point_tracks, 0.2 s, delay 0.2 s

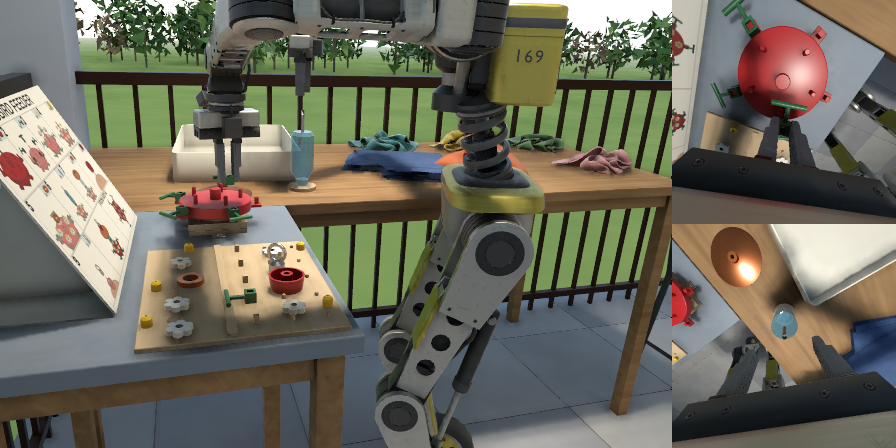R -79 -323 1296, -3 95 32, 10 -32 94, 76. L -201 -91 1016, -3 95 32, 90 -12 43, 15. Base. Camera 1163, 3 -95 -32
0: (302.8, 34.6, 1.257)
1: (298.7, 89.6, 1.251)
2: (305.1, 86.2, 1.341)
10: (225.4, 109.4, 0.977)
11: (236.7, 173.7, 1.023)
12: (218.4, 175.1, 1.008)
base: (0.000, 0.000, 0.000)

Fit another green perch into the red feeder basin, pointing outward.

0: (302.7, 34.6, 1.257)
1: (298.7, 89.5, 1.251)
2: (305.1, 86.2, 1.341)
10: (221.8, 102.1, 1.070)
11: (228.6, 161.9, 1.110)
12: (218.7, 161.8, 1.108)
